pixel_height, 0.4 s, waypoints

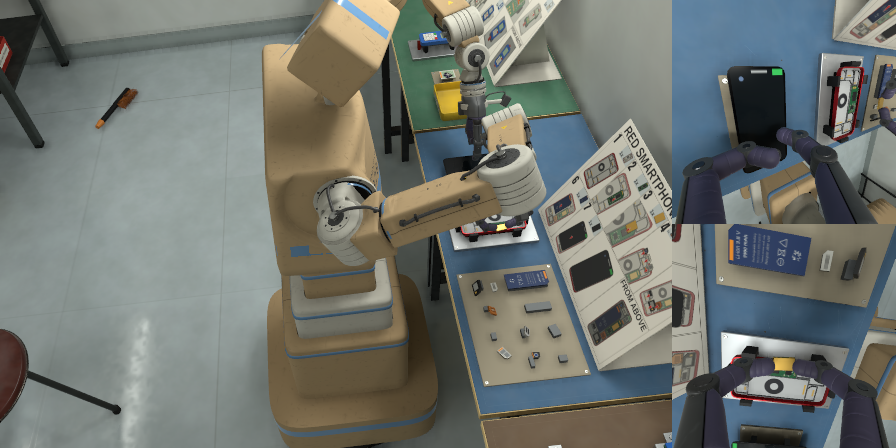R 270 1140 914, -1 100 -1, -98 -1 -19, 17, tips 0 -17 130, 0 16 131. L 244 1129 1140, 4 88 -47, 8 -47 -88, 0, tips 0 0 147, 0 -11 109. Base. Camera 1201, -7 77 64, 100 9 0

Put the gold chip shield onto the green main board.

R500221041501512499485t500506497i500492495 L474153072500500500500t500500500i500500500 B500500500
